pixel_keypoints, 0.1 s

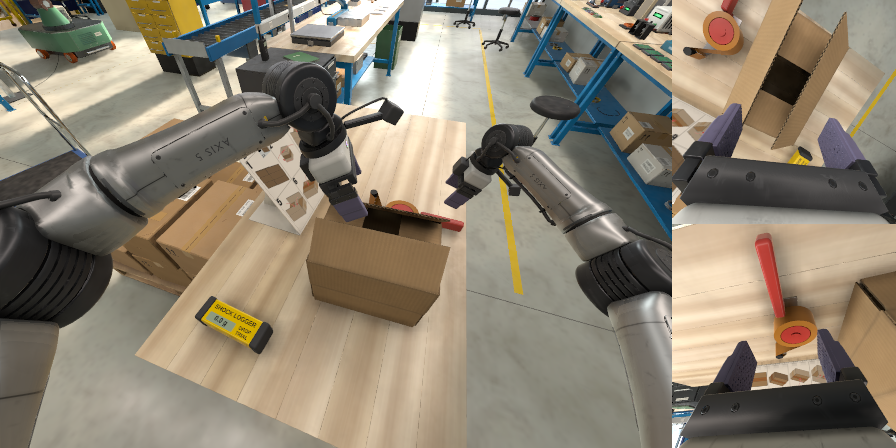R 323 -88 679, -30 54 79, -32 72 -61, 75. L 27 -58 425, 42 57 70, 3 77 -64, 94. Base. Head -12 50. Camera 625, 0 -64 -77

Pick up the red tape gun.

R644409533613439528612471531 L482362500 B500500500 E500500
